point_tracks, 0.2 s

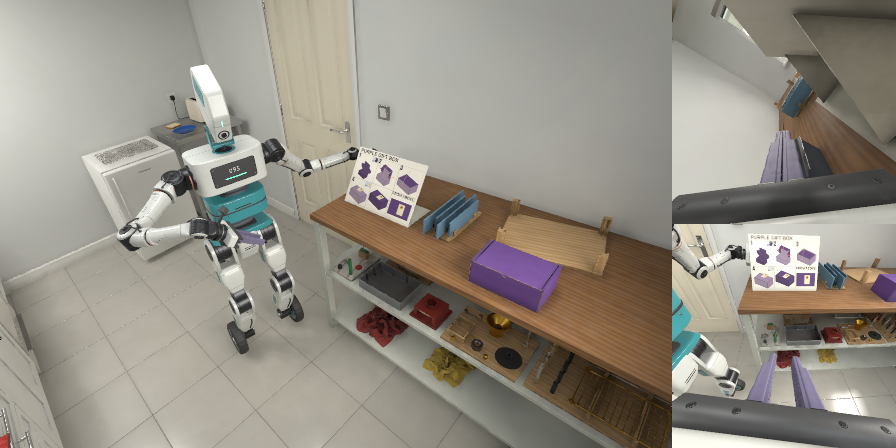R -308 62 1492, 66 18 73, 59 48 -65, 27. L 300 -311 2045, 79 38 -49, -39 92 8, 0. Base. Camera 1034, -9 -83 -56
0: (232.4, 233.8, 1.405)
1: (255.5, 235.6, 1.507)
2: (260.9, 241.5, 1.477)
10: (371.4, 159.8, 2.104)
11: (388.9, 168.0, 2.046)
12: (390.4, 164.6, 2.044)
base: (0.000, 0.000, 0.000)

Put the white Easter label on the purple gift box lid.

0: (232.5, 233.6, 1.405)
1: (255.6, 235.5, 1.508)
2: (260.9, 241.5, 1.477)
10: (370.3, 153.4, 2.087)
11: (387.8, 161.5, 2.029)
12: (389.3, 158.1, 2.027)
